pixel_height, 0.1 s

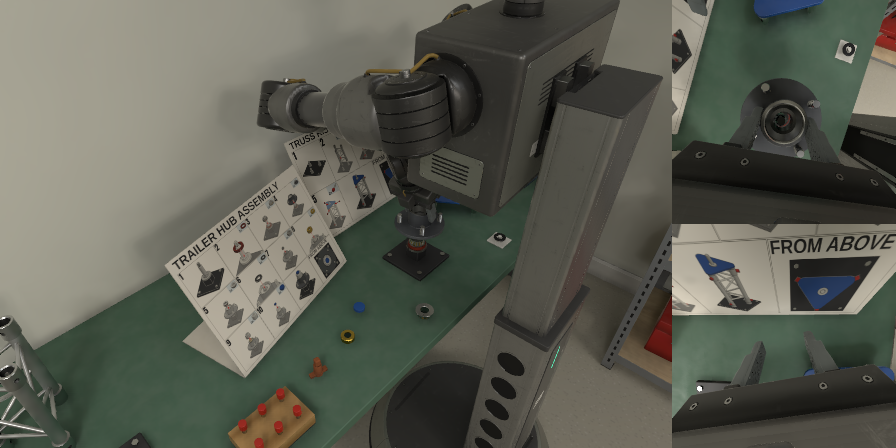R 170 773 1192, -28 94 19, 55 0 84, 54. L 180 727 955, 25 92 30, 76 0 -65, 58. Base. Camera 885, -3 62 78, 100 4 0

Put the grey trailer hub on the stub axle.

R404175112500500500500 L418219133500500500491 B500500500
